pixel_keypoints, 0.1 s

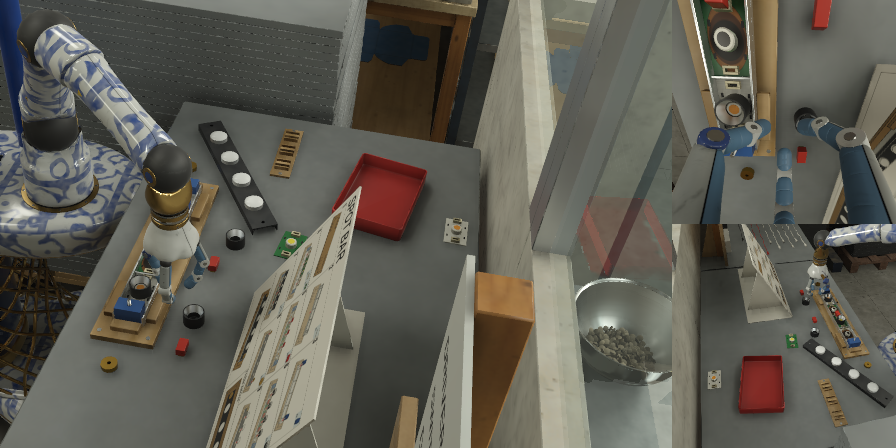R -280 105 1426, -9 76 65, 81 43 -40, 35, tips 0 -25 146, 22 13 146, -22 13 147. Base. Camera 1110, 10 -75 -65

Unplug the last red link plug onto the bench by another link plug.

R332493515320565508350574521t500501500i500500500m500500500 B500500500
